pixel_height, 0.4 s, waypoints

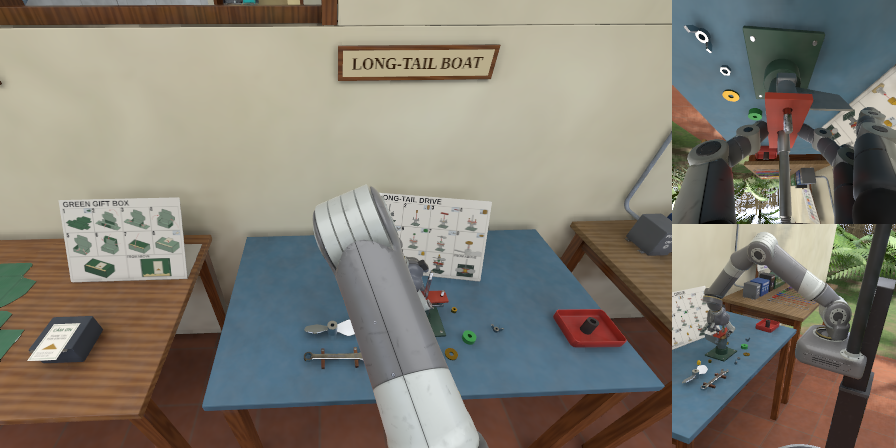R 271 790 631, 55 83 9, -7 -6 100, 36, tips 0 -32 176, 30 105 172, 0 28 178, -30 94 176. Base. Camera 927, 0 63 78, 100 0 0

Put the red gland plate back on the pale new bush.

R422296132500500500486t500507498i500501499m500489497r500500500 B500500500
